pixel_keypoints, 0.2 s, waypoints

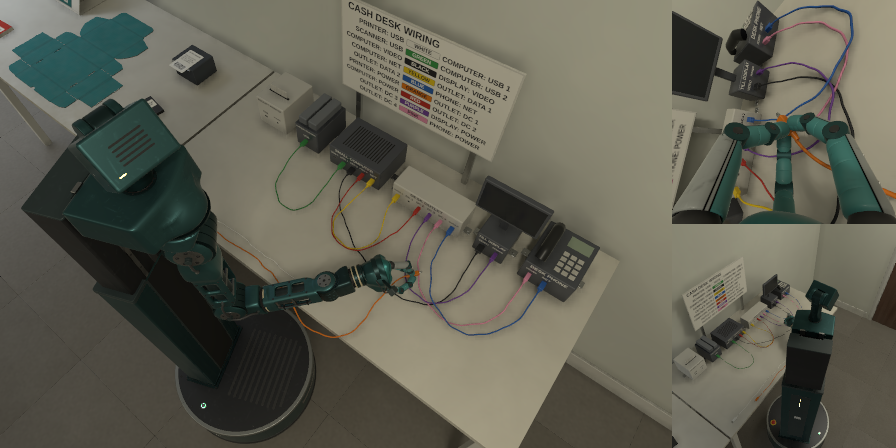R 210 138 1328, 87 6 48, -42 58 70, 1, tips 0 -1 146, 11 6 151, -11 6 151. Base. Camera 1292, -3 -53 -85

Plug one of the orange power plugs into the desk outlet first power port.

R536552514571541520566551523t500502499i475489483m525489483 B500500500
